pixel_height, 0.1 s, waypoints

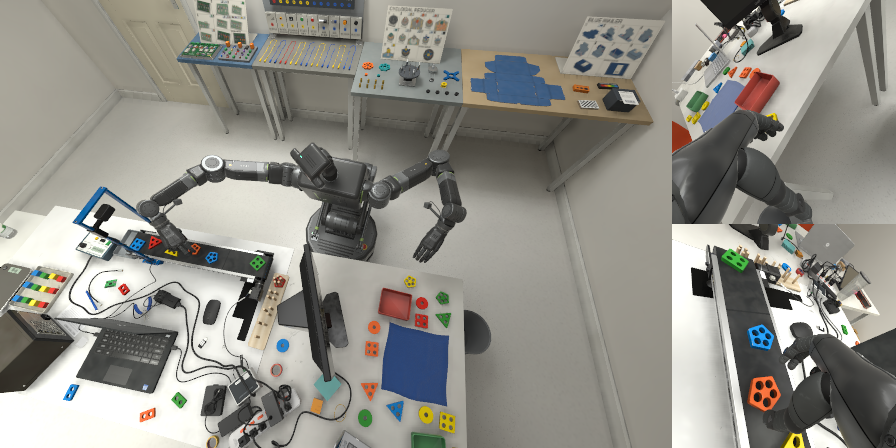R -695 1028 452, 0 100 0, 60 0 -80, 64, tips 15 7 124, 24 87 125, 6 87 125, -10 40 66, -21 39 60. L 358 1090 450, 0 100 -1, 67 0 74, 96, tips 15 12 123, 21 -106 124, 4 -106 125, -13 -107 122, -28 -104 102. Base. Camera 1163, -3 88 47, 100 3 0

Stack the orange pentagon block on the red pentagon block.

R191247103500501500499t500500500i500500500m500500500r500500500l500500500 L422247073500500500500 B500499500
